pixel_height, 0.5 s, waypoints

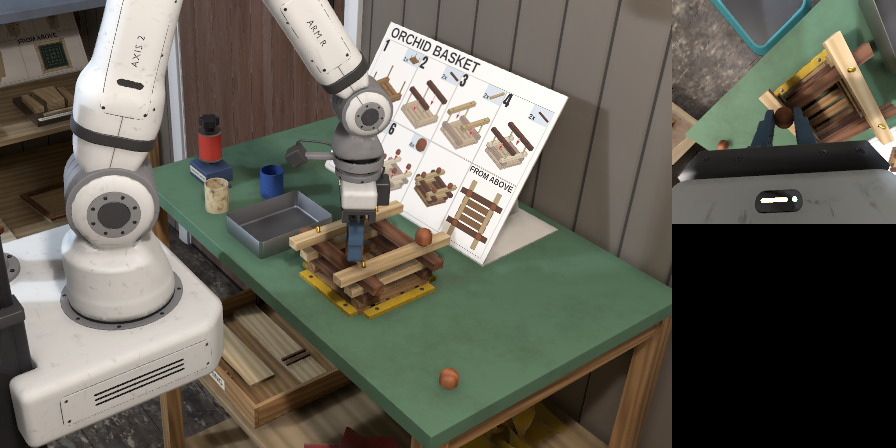R 50 716 1099, 0 100 0, -3 0 100, 25. Base. Camera 828, 2 53 85, 100 -3 0

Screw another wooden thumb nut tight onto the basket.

R363250105500500500475 B500500500
